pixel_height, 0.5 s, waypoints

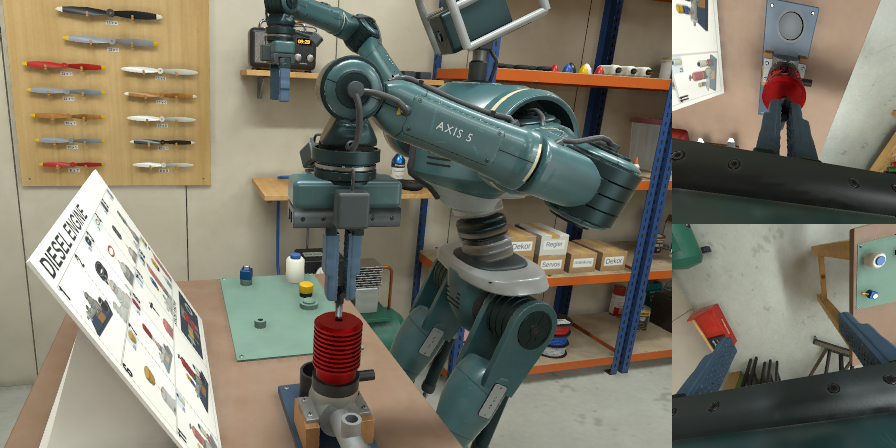R -134 35 1284, 0 100 0, 29 0 -96, 110. L 15 213 533, 1 100 -1, 98 -1 21, 8. Base. Camera 403, 1 26 97, 100 -5 0

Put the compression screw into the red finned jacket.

L339295179500500500492 B500500500
